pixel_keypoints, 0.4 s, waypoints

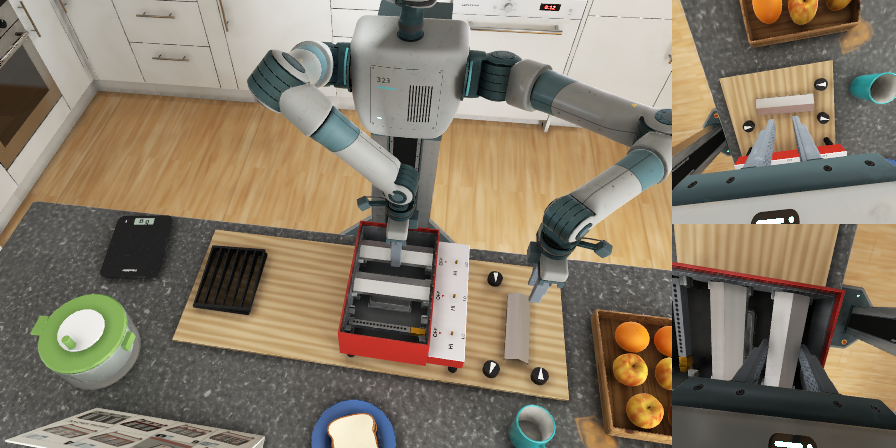R 156 70 1376, 5 61 79, 18 -79 59, 56. L 447 147 1210, 6 61 79, -18 79 -59, 32. Base. Camera 2193, -5 -61 -79

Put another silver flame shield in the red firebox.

R561497500557562497561518503 L710554503698624493694572513 B500500500
